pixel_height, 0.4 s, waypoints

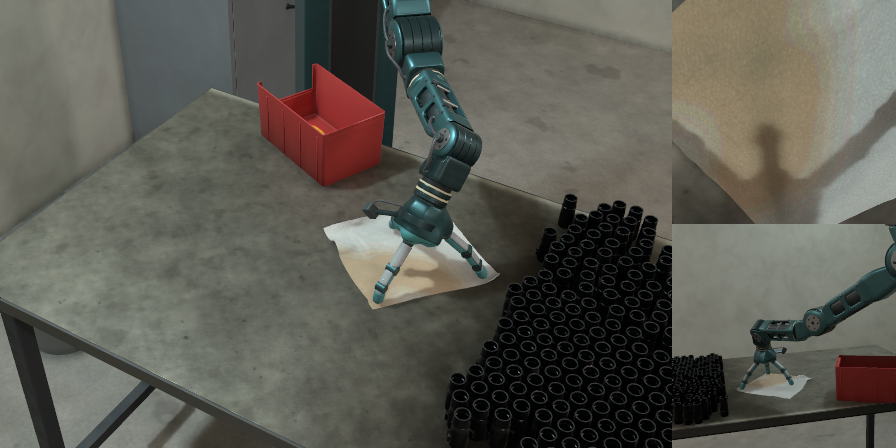R 167 1053 1188, -1 100 7, 64 -4 76, 148, tips 0 -111 133, 94 54 138, -97 56 136. Camera 1053, 1 63 78, 100 -2 0

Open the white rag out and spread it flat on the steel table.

R425266000501500502500t500502502i500500500m501500500
